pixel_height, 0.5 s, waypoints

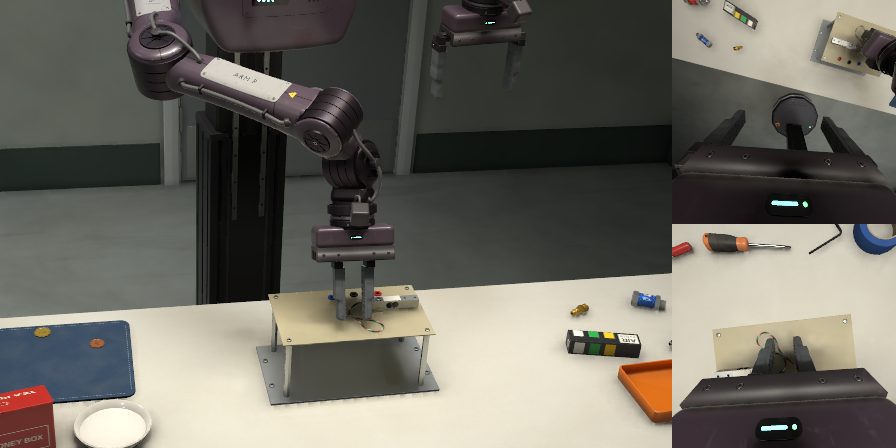R 79 882 1323, 7 91 -41, -98 0 -18, 26. L 244 628 1562, 0 100 0, -93 0 -37, 110. Camera 1006, 3 49 87, 100 -6 0

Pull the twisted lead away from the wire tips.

R352316113500500500500 L472084378500500500500
